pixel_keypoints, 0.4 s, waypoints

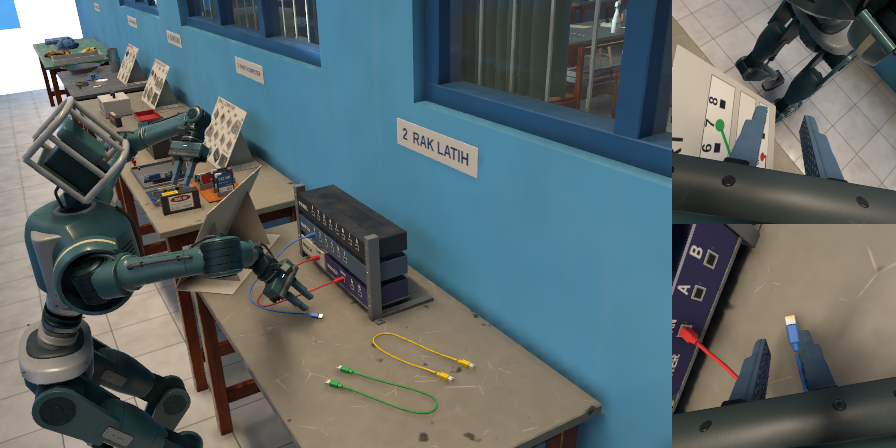R -82 212 1750, 69 63 36, -31 70 -64, 29. L -469 -128 1926, -21 95 -21, -91 -12 39, 34. Base. Camera 1742, -7 -91 -41

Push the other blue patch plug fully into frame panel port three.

R447587512480617510474637509 B500500500
